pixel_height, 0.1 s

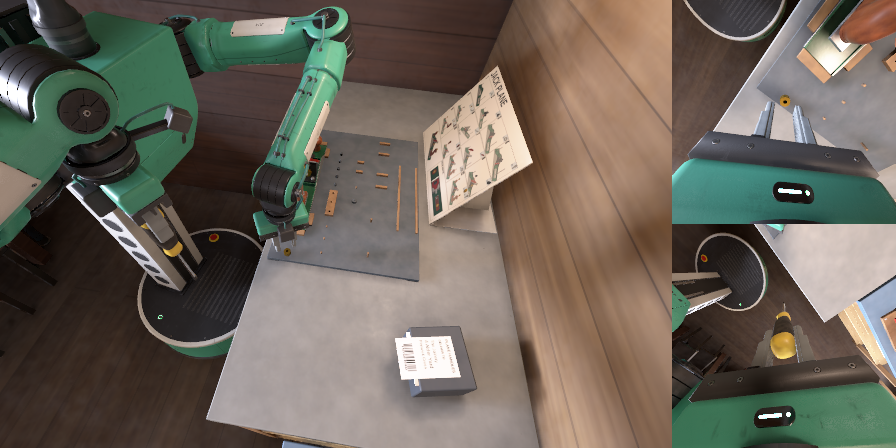R -247 381 268, 0 100 1, 78 1 -62, 28. L -96 650 414, -1 100 2, 93 0 36, 28. Base. Camera 716, 3 81 59, 100 -4 0

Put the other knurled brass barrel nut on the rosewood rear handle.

R154225335500500500472 L285245053499499500500 B500500500
